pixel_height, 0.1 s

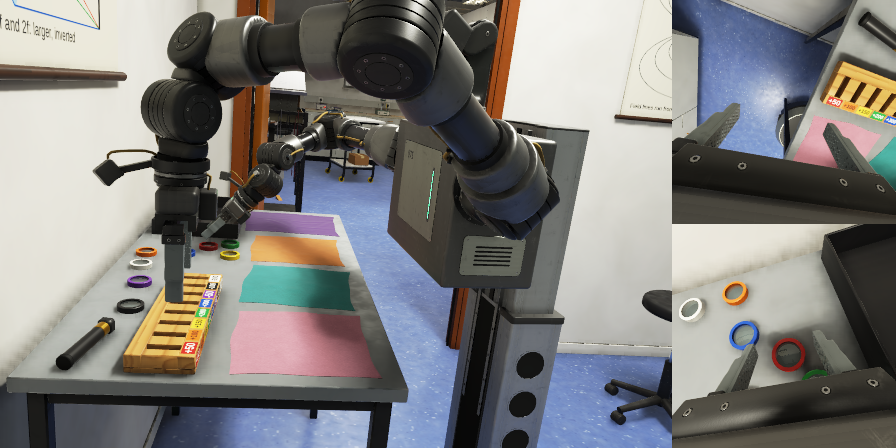R -315 410 1435, -70 71 -4, -5 0 100, 73. L -182 251 659, 0 100 0, -18 0 98, 110. Base. Camera 464, 2 25 97, 100 -9 0

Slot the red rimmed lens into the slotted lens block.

R208233041500500500500 L178273212 B500500500
